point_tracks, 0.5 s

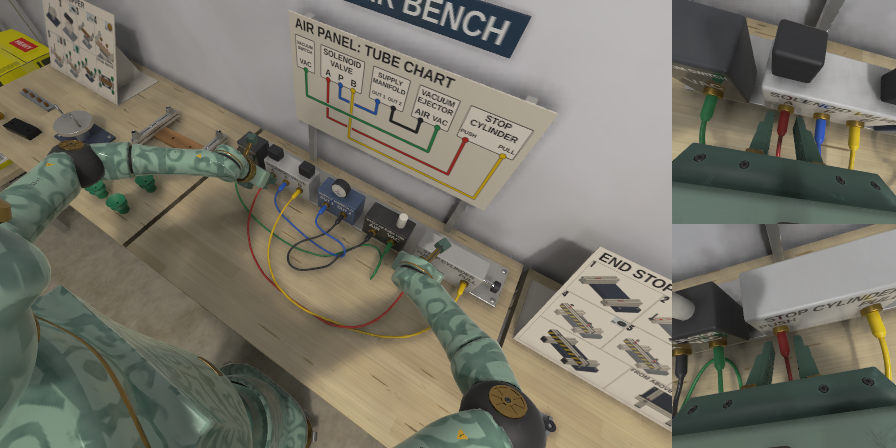R 219 112 831, 29 2 96, 83 49 -27, 28. L -210 -142 969, 28 2 96, 84 48 -25, 28. Base. Camera 811, 4 -53 -85
0: (415.8, 270.8, 0.716)
1: (409.9, 260.5, 0.837)
2: (426.2, 270.0, 0.825)
10: (245.4, 169.6, 0.853)
11: (273.0, 180.4, 0.962)
12: (260.8, 173.5, 0.975)
base: (0.000, 0.000, 0.000)

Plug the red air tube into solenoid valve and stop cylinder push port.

0: (416.1, 272.9, 0.685)
1: (410.0, 262.0, 0.806)
2: (426.9, 271.9, 0.794)
10: (238.2, 167.2, 0.824)
11: (267.4, 178.6, 0.933)
12: (254.9, 171.4, 0.945)
